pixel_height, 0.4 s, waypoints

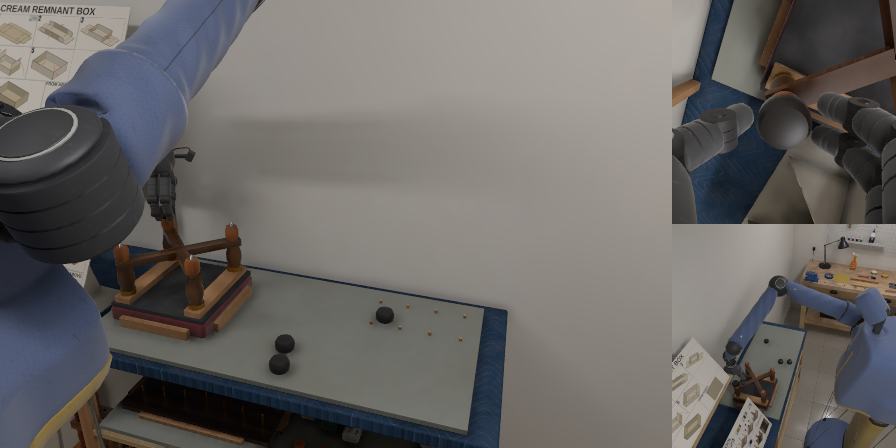R -438 572 1345, 0 100 0, 5 0 -100, 51, tips 0 -37 176, 15 37 178, -15 35 178. Base. Camera 801, 0 41 91, 100 -1 0

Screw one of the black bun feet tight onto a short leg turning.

R166207229500404500499t500500500i500500500m500500500
